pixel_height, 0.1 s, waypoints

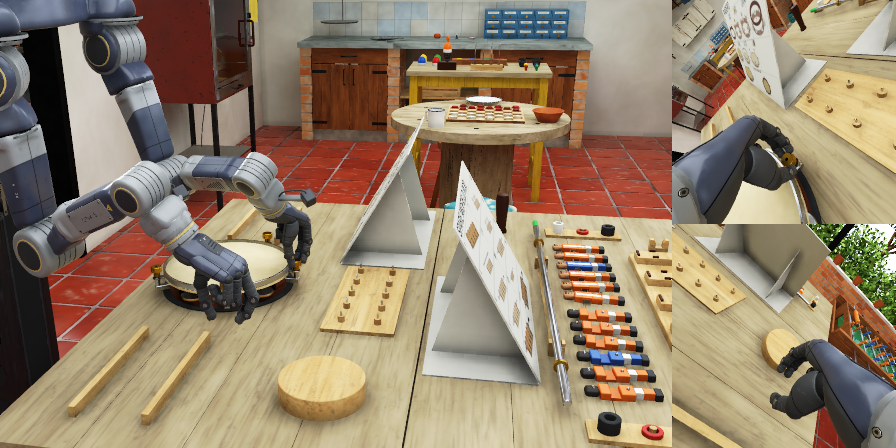R -181 522 1074, 0 100 0, 100 0 -9, 31, tips 15 24 125, 23 70 125, 6 70 125, -10 40 66, -21 39 60. L -90 583 1453, 0 100 0, -48 0 -88, 16, tips 16 -30 125, 24 -61 126, 6 -62 126, -10 -40 66, -22 -39 60. Base. Camera 654, 0 33 94, 100 1 0

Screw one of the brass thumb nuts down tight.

R224311132500499500500t500500500i501500500m500500500r500500500l500500500 L295258070500543500484t500481494i499507498m500505497r500500498l501500498 B500500500
